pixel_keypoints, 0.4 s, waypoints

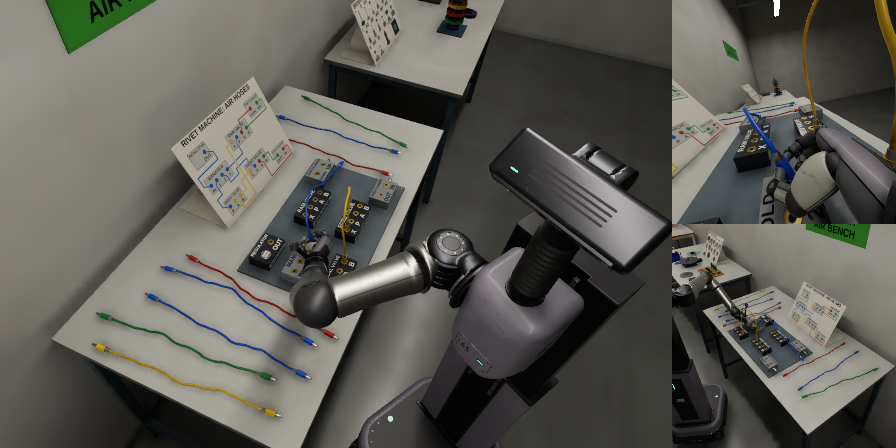R -78 39 1353, -54 -24 80, 78 -50 37, 1, tips 15 30 89, 15 48 91, 6 38 52, -8 36 47. Base. Camera 1118, 4 -65 -76

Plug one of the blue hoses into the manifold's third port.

R493538500471521502474517499t499509496i503488492m500500499r500501499 B500500500
